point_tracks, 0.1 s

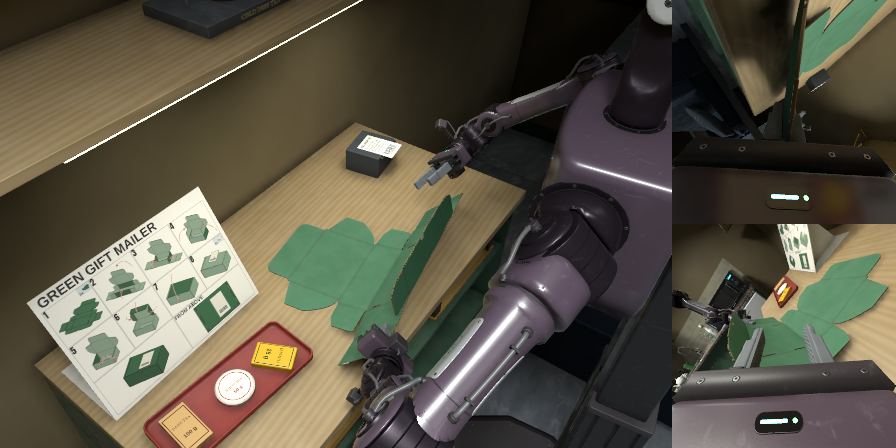R 228 -107 1462, -70 60 -38, -41 10 91, 50. L 105 224 1203, 10 -30 95, -70 -69 -15, 4. Base. Camera 1076, -1 -74 -68
0: (454.0, 154.7, 1.508)
1: (432.4, 178.7, 1.430)
2: (417.2, 183.2, 1.494)
10: (384.2, 360.4, 1.089)
11: (381.5, 326.3, 1.201)
12: (389.3, 333.9, 1.204)
base: (0.000, 0.000, 0.000)

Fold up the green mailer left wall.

0: (453.9, 154.7, 1.508)
1: (432.3, 178.7, 1.430)
2: (417.1, 183.2, 1.494)
10: (365.0, 344.0, 1.086)
11: (371.3, 318.7, 1.201)
12: (379.4, 324.1, 1.199)
